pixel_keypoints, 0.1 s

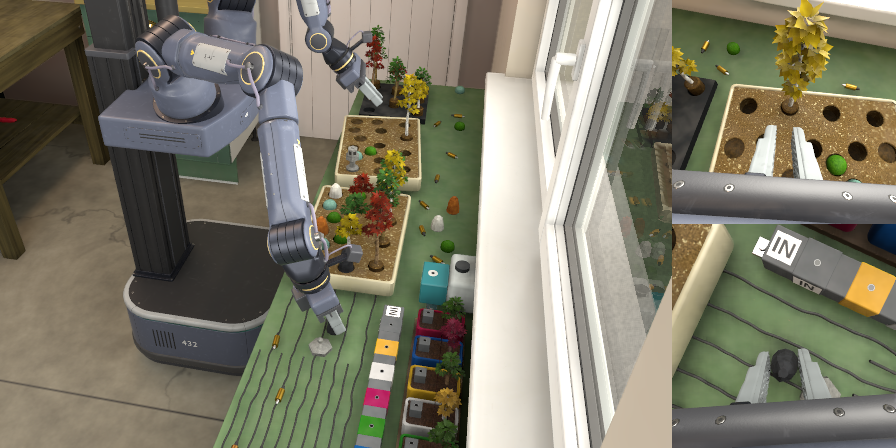R -1 184 1241, 32 68 66, 32 57 -75, 28. L 107 -328 1713, 66 62 43, -6 61 -79, 16. Base. Camera 917, 1 -80 -60

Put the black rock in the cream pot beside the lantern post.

R476579497495628496502651499 L510263500
